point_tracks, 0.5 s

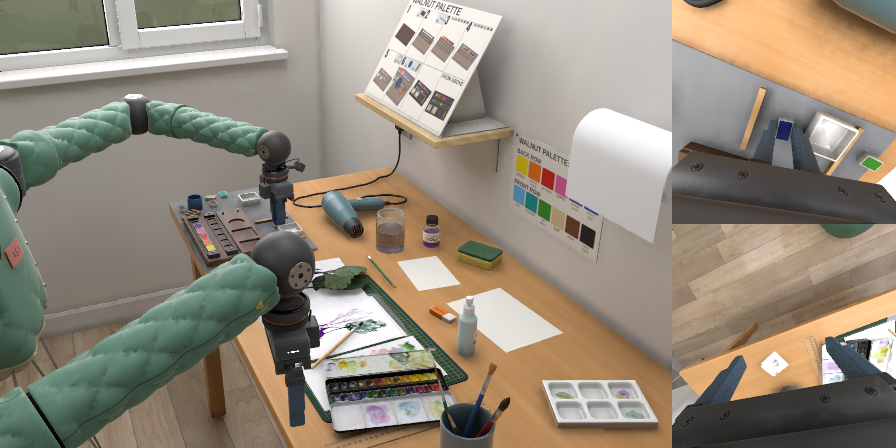R -68 241 1052, 2 90 43, -24 -41 88, 110. L -156 -10 1966, 2 90 43, 52 36 -77, 22. Base. Camera 857, -2 -90 -43
0: (284.3, 319.4, 1.000)
1: (296.8, 418.7, 0.995)
2: (280.4, 363.4, 1.109)
10: (275.1, 178.2, 1.915)
11: (281.1, 222.1, 1.950)
12: (274.0, 216.7, 1.983)
base: (0.000, 0.000, 0.000)

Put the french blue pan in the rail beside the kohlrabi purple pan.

0: (284.4, 319.5, 1.000)
1: (296.8, 418.8, 0.995)
2: (280.4, 363.5, 1.109)
10: (274.5, 169.8, 1.904)
11: (278.7, 212.7, 1.948)
12: (275.0, 210.2, 1.963)
